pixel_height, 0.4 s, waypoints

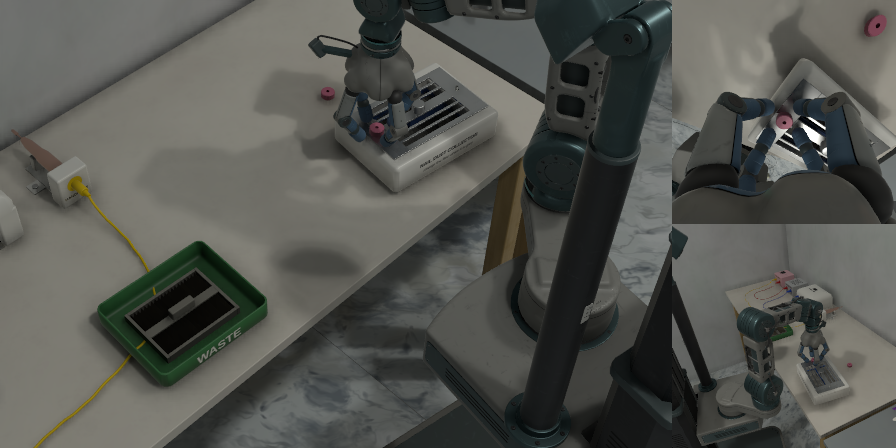R 75 1208 1260, 0 100 0, 87 0 49, 41, tips 0 -30 158, 30 0 157, 0 30 158, -30 0 157. Camera 1290, 1 75 66, 100 -1 0

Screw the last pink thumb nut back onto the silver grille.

R370104108500455500499t500501500m500500500r501500500
